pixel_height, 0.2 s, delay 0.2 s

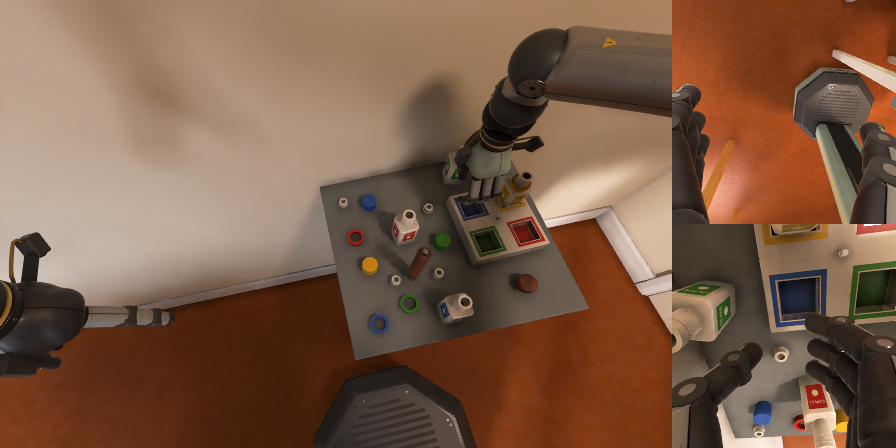R 244 599 354, 0 100 -1, 21 -1 -98, 37, tips 0 -28 145, 23 26 147, 0 28 147, -23 26 147. L -334 430 45, 0 100 0, 98 0 22, 126, tips 0 76 145, 23 -74 147, 0 -74 147, -23 -74 147. Base. Camera 707, -5 91 41, 100 6 0

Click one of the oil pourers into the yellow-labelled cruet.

R433199055501501501497t500502500i500499500m500498500r500498499 L105331277 B500500500
